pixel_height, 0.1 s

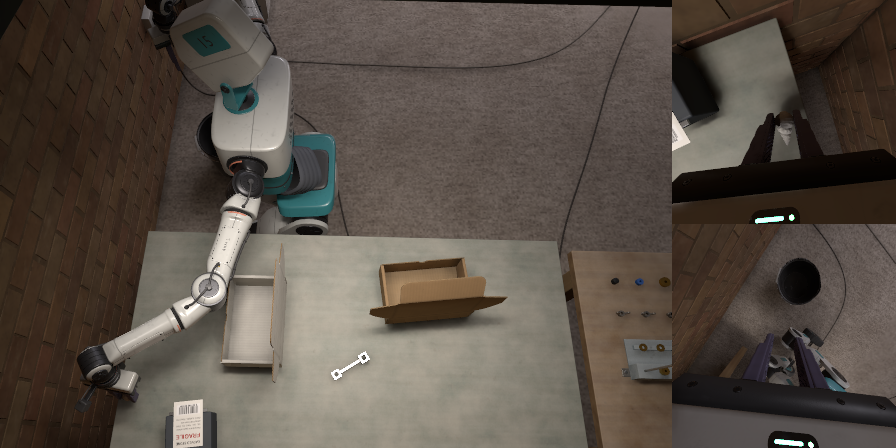R -497 1369 1151, 1 100 0, 88 0 48, 35. L -559 1469 109, -4 98 -20, -98 0 20, 31. Base. Camera 1518, 1 92 39, 100 -1 0

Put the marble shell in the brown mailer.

R183062149 L123388057500500500470 B500500500
